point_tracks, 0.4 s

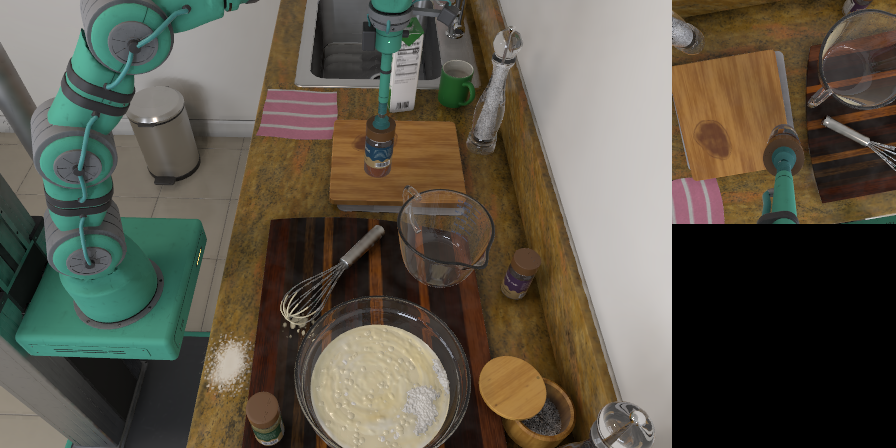R 85 -189 995, 0 64 77, -4 77 -64, 0. Camera 1786, -1 -63 -77
0: (385.0, 67.7, 0.903)
1: (380.2, 119.5, 1.002)
2: (380.4, 126.3, 0.989)

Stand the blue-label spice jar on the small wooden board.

0: (411.5, 69.5, 0.962)
1: (405.1, 117.9, 1.061)
2: (405.6, 124.4, 1.048)
